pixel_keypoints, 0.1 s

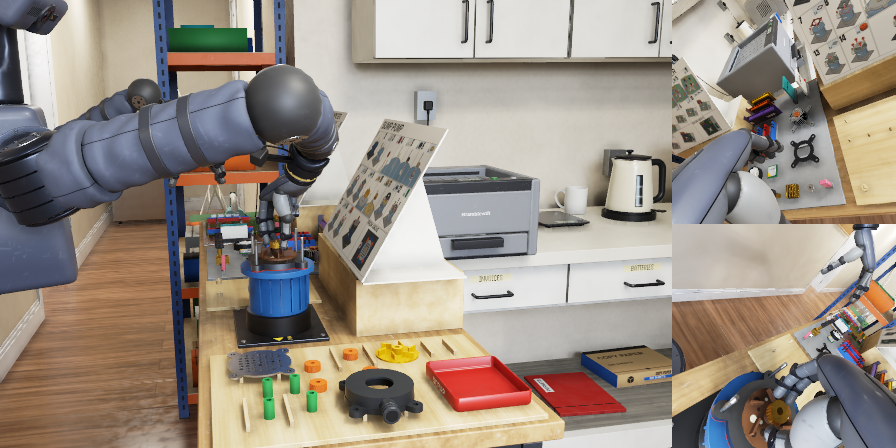R -108 29 1221, -1 98 22, -60 -18 78, 30, tips 16 24 125, 24 69 126, 6 69 125, -10 41 64, -21 39 59. L -318 -99 1526, 1 98 20, -85 12 -52, 96, tips 15 12 123, 21 -106 124, 4 -106 125, -13 -107 122, -28 -104 102. Base. Camera 446, -1 -98 -20

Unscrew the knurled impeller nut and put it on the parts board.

R439426498443527495438516505t500500500i500500500m500500500r500500502l500500499 L359356500 B500500500
